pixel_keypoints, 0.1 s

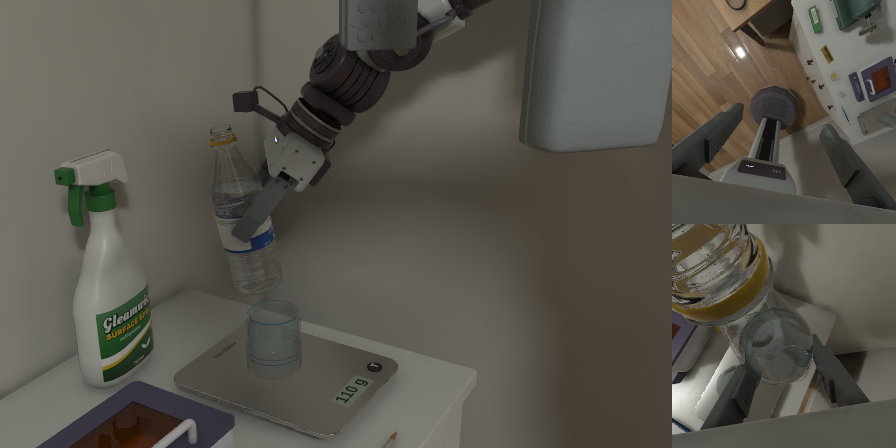R -118 -2 949, -59 76 27, -14 -43 89, 59. L 28 -45 180, 0 93 37, -27 -35 90, 104. Camera 508, 0 -93 -37

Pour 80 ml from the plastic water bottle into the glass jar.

R478380475436526493432484484 L660024497537171499774284498
